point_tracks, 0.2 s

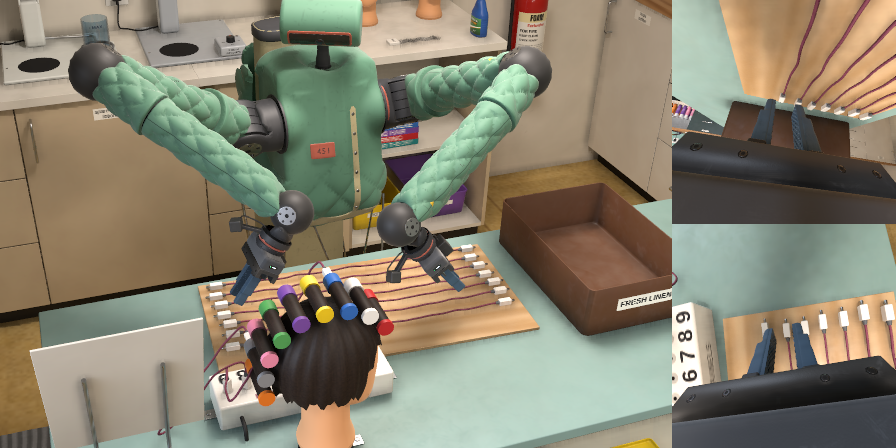R -199 144 1884, -54 80 26, -33 -48 81, 23. L 252 120 1949, 61 57 55, -27 -50 82, 23. Base. Camera 1210, 0 -85 -52
0: (268.1, 246.8, 1.853)
1: (240.3, 299.4, 1.867)
2: (235.2, 288.0, 1.901)
10: (422.6, 248.4, 1.883)
11: (450.7, 274.5, 1.966)
12: (458.3, 285.6, 1.931)
base: (0.000, 0.000, 0.000)

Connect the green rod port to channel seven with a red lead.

0: (272.8, 262.7, 1.848)
1: (243.3, 313.8, 1.866)
2: (239.6, 301.8, 1.901)
10: (442.2, 248.6, 1.902)
11: (469.4, 274.0, 1.985)
12: (477.3, 285.1, 1.950)
